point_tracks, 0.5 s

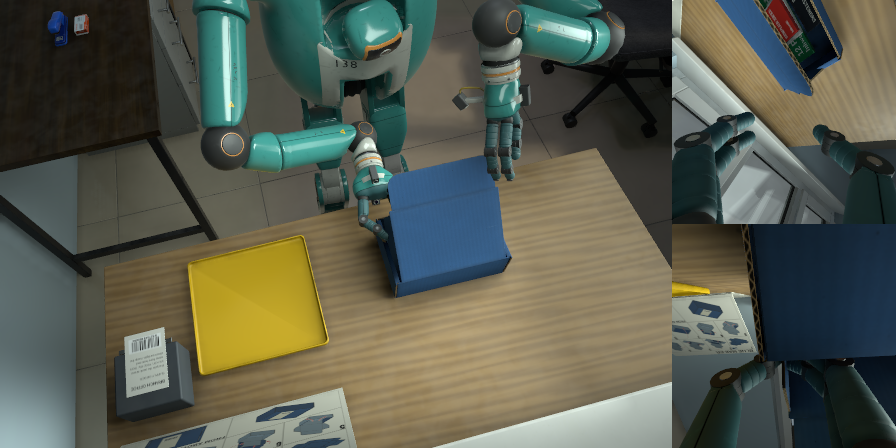R 103 19 1004, 21 88 -42, 98 -22 4, 0, tips 0 -7 144, 12 6 146, -12 8 146. L 303 -109 887, 24 85 46, 50 -52 69, 64, tips 0 41 146, 12 -40 147, -12 -40 146. Base. Camera 1774, -6 -48 -88
0: (372.2, 181.3, 1.054)
1: (382.0, 233.7, 1.004)
2: (391.8, 231.5, 1.004)
3: (0.000, -0.007, 0.144)
4: (0.012, 0.006, 0.146)
5: (-0.012, 0.008, 0.146)
10: (502.0, 94.0, 0.831)
11: (514.2, 150.5, 0.915)
12: (501.4, 171.3, 0.858)
13: (0.000, 0.041, 0.146)
14: (0.012, -0.040, 0.147)
15: (-0.012, -0.040, 0.146)
base: (0.000, 0.000, 0.000)

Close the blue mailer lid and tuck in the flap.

0: (372.3, 181.3, 1.054)
1: (382.1, 233.7, 1.004)
2: (391.9, 231.5, 1.005)
3: (0.000, 0.016, 0.130)
4: (0.012, -0.017, 0.133)
5: (-0.012, -0.009, 0.137)
10: (468.6, 120.6, 0.774)
11: (458.8, 157.4, 0.893)
12: (468.9, 192.9, 0.841)
